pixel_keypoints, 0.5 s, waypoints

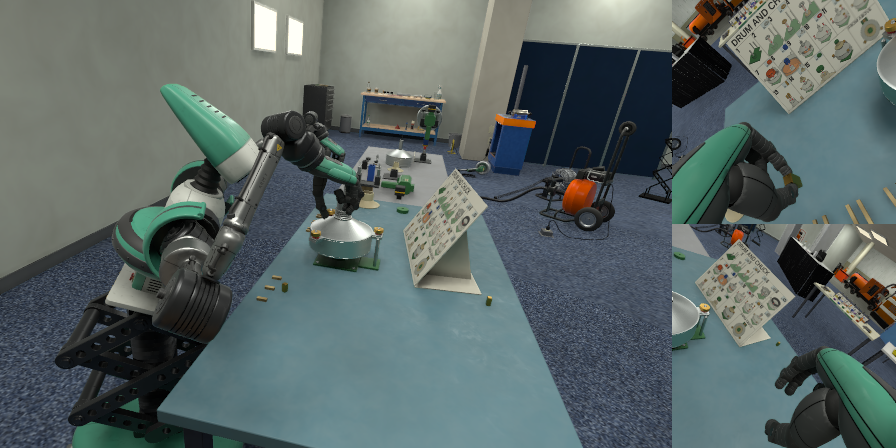R 1 -30 835, 2 86 51, 91 -23 35, 36, tips 15 21 125, 23 72 126, 6 72 125, -10 40 66, -21 39 60. L -11 -196 1537, -9 92 37, -99 -13 9, 1, tips 15 -35 124, 16 -57 125, 7 -45 63, -10 -42 57, -22 -41 51. Base. Camera 598, 8 -93 -37

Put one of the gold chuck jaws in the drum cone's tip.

R498397500t500500500i500500500m500500500r500500500l500500500 L504371414498421417502422416t502491498i501509497m500501501r500500500l500500500 B500500500
